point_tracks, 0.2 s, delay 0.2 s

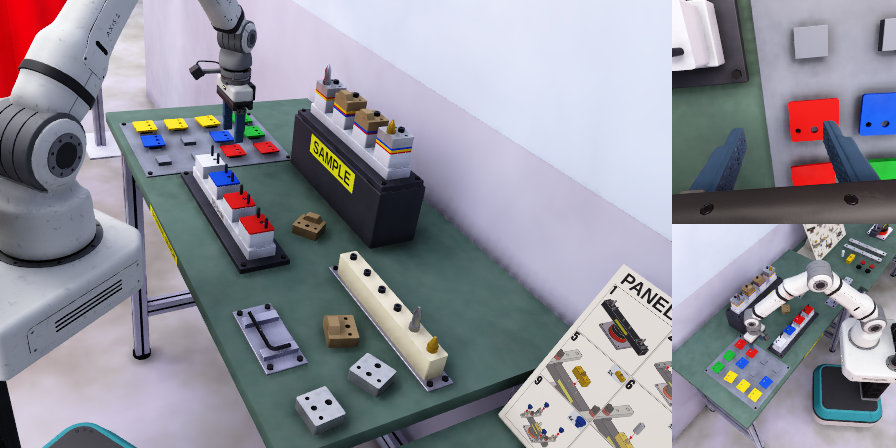R -241 -218 1431, -13 84 52, -47 -52 72, 65. Base. Camera 691, 13 -84 -53
0: (234.0, 80.4, 1.368)
1: (238.4, 137.4, 1.401)
2: (225.8, 122.6, 1.461)
base: (0.000, 0.000, 0.000)

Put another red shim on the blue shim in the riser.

0: (234.4, 95.1, 1.424)
1: (238.7, 149.6, 1.457)
2: (226.6, 134.6, 1.518)
base: (0.000, 0.000, -0.001)
